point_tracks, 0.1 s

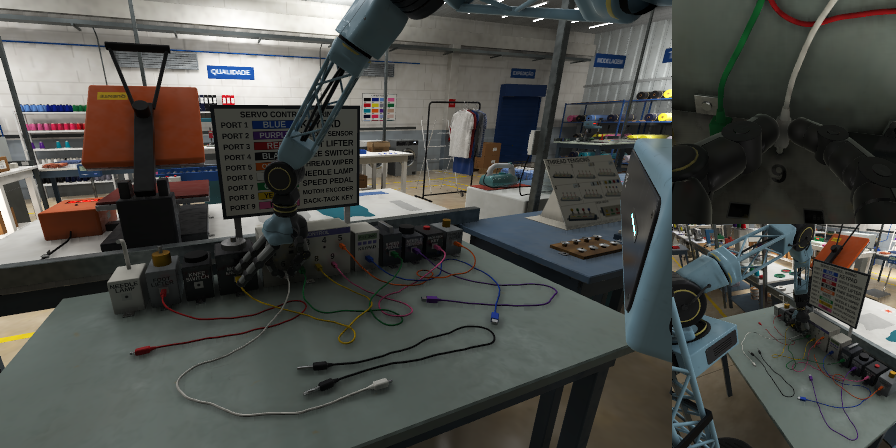R -139 128 900, -6 90 44, -90 14 -42, 5, tips 0 -16 175, 30 126 156, 0 13 177, -30 124 158. Camera 451, -1 -95 -30
0: (284.5, 231.0, 0.848)
1: (289.3, 268.4, 0.906)
2: (280.4, 270.2, 0.895)
3: (0.000, -0.016, 0.175)
4: (0.030, 0.126, 0.156)
5: (0.000, 0.013, 0.177)
6: (-0.030, 0.124, 0.158)

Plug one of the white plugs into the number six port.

0: (284.6, 230.2, 0.852)
1: (288.1, 267.4, 0.910)
2: (281.2, 268.8, 0.902)
3: (0.000, 0.012, 0.161)
5: (0.000, -0.027, 0.153)
6: (-0.030, 0.126, 0.157)
